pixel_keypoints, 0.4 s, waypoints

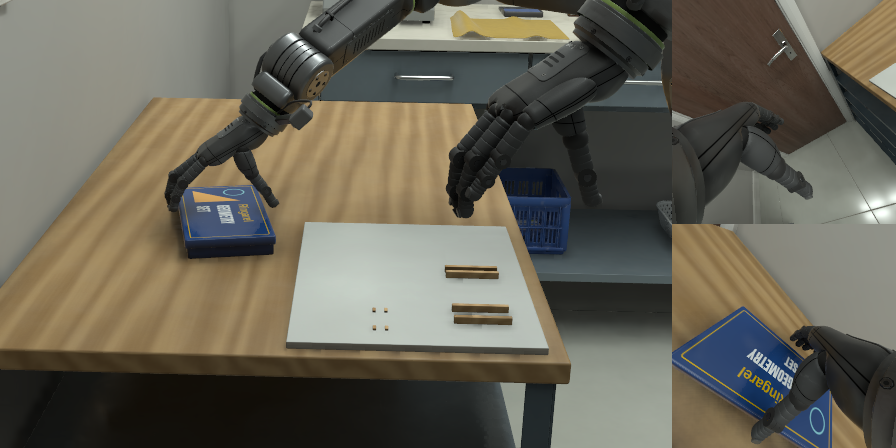R -144 -20 1422, -2 95 31, -98 4 -19, 81, tips 12 -24 95, 18 103 95, 3 103 97, -10 104 93, -23 97 79. L 139 -21 819, -1 94 33, 99 -3 12, 81, tips 13 10 103, 18 -89 104, 3 -90 105, -11 -90 102, -24 -88 86. Base. Camera 486, 2 -94 -33

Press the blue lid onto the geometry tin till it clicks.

R385326495425460498347466498t501500499i500500500m500500500r500499501l499503497 L699213500753454500621459500 B500500500
